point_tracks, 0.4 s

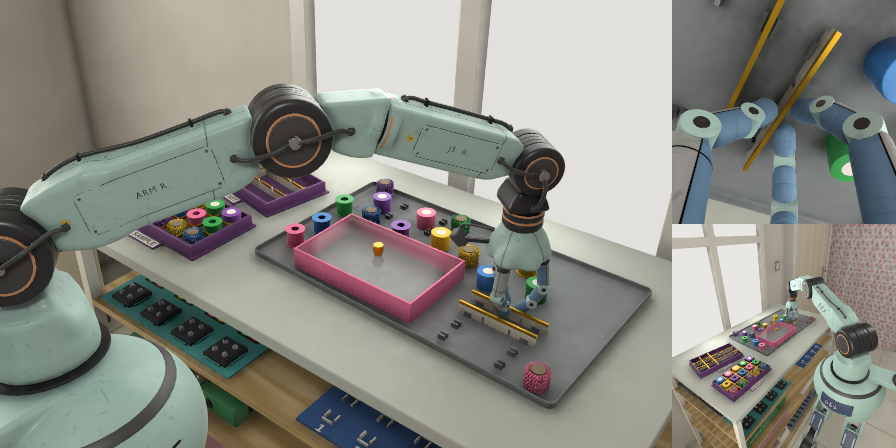R 276 126 1153, 1 85 53, 67 -40 63, 13, tips 0 -14 146, 12 7 147, -12 8 147. Base. Camera 737, -2 -86 -52
0: (518.6, 239.0, 1.090)
1: (504.2, 307.6, 1.143)
2: (515.0, 297.9, 1.164)
3: (0.000, -0.014, 0.146)
4: (0.012, 0.007, 0.147)
5: (-0.012, 0.008, 0.147)
base: (0.000, 0.000, 0.000)

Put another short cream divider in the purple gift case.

0: (519.4, 228.6, 1.082)
1: (506.9, 296.5, 1.138)
2: (513.6, 290.4, 1.151)
3: (0.000, -0.009, 0.146)
4: (0.008, 0.004, 0.147)
5: (-0.007, 0.004, 0.147)
